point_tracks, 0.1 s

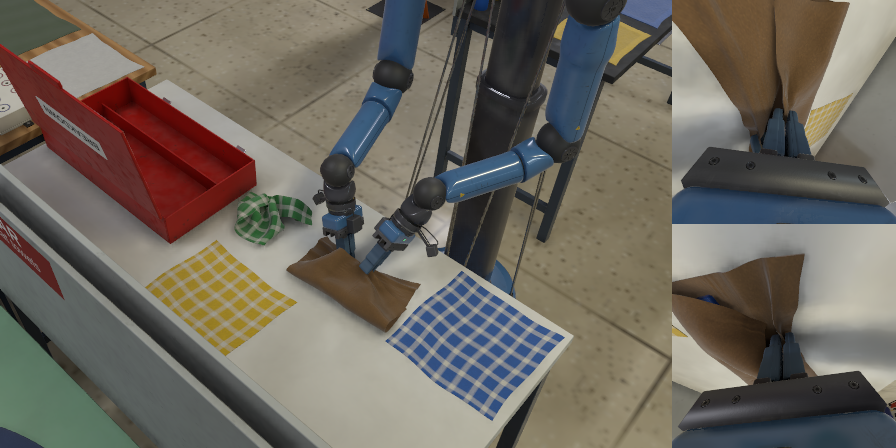R 27 80 1705, 11 91 41, 65 -37 66, 7. L 75 99 1642, -60 74 29, -49 -6 -87, 8. Base. Camera 1305, 3 -69 -72
0: (341.0, 210.7, 1.656)
1: (342.4, 258.6, 1.696)
2: (349.7, 254.0, 1.714)
10: (399.8, 227.3, 1.607)
11: (364.5, 265.7, 1.630)
12: (369.9, 265.7, 1.654)
base: (0.000, 0.000, 0.000)

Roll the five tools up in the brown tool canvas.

0: (341.0, 211.1, 1.657)
1: (342.6, 258.8, 1.698)
2: (349.5, 254.4, 1.715)
10: (399.9, 231.0, 1.618)
11: (364.5, 269.1, 1.638)
12: (369.3, 269.5, 1.660)
